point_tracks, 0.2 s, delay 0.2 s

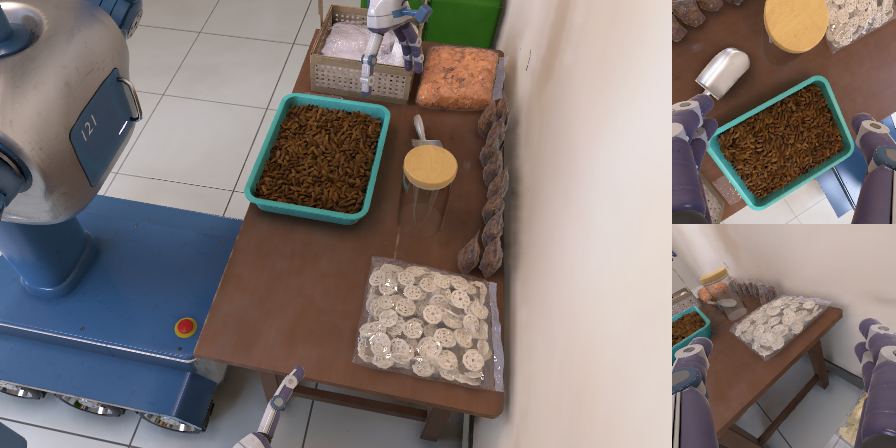R -13 272 757, 73 -37 57, 59 77 -25, 126, tips 0 -75 146, 12 74 147, -12 74 147. L 102 -274 1015, 9 82 56, -67 47 -58, 123, tips 0 71 146, 12 -70 147, -12 -70 147. Camera 1344, 0 -60 -80
0: (254.2, 475.4, 0.688)
1: (295.0, 375.6, 0.775)
2: (357.0, 466.7, 0.738)
3: (0.000, -0.075, 0.146)
4: (0.012, 0.074, 0.147)
5: (-0.012, 0.074, 0.147)
10: (387.5, 7.0, 0.948)
11: (365.4, 87.5, 0.974)
12: (413.0, 63.1, 1.056)
13: (0.000, 0.071, 0.146)
14: (0.012, -0.070, 0.147)
15: (-0.012, -0.070, 0.147)

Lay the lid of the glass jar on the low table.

0: (254.3, 475.4, 0.689)
1: (295.1, 375.7, 0.776)
2: (357.0, 466.8, 0.739)
10: (409.2, 59.1, 0.933)
11: (390.5, 140.5, 0.960)
12: (450.1, 110.8, 1.016)
13: (0.000, 0.070, 0.145)
14: (0.012, -0.070, 0.146)
15: (-0.012, -0.070, 0.146)
